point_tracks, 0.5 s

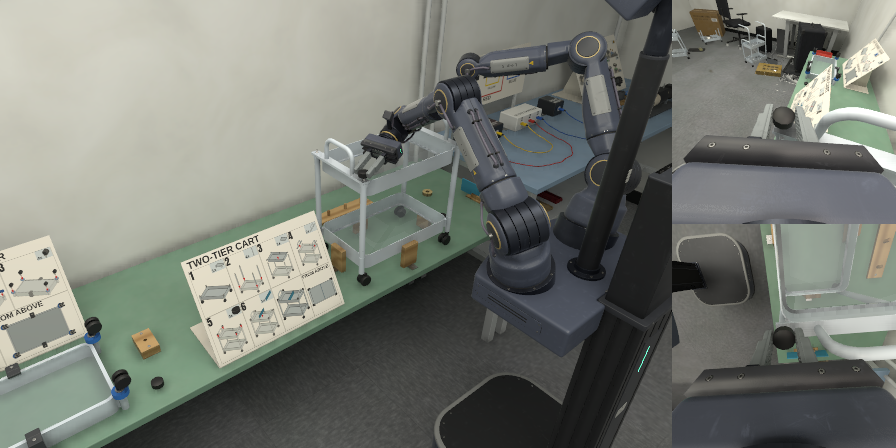R 390 -274 1669, 0 84 55, -61 -43 66, 31. L 78 -147 1471, -56 72 -42, -80 -33 51, 31. Base. Camera 1791, -1 -84 -55
0: (463.3, 99.7, 1.603)
1: (464.5, 138.9, 1.652)
2: (452.3, 133.7, 1.685)
10: (385.3, 142.1, 1.521)
11: (355.5, 167.7, 1.484)
12: (370.5, 172.8, 1.458)
base: (0.000, 0.000, 0.000)

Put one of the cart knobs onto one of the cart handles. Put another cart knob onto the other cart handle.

0: (463.2, 98.6, 1.601)
1: (460.7, 136.3, 1.660)
2: (455.9, 134.2, 1.674)
10: (385.2, 141.6, 1.520)
11: (359.9, 169.0, 1.476)
12: (365.9, 171.0, 1.465)
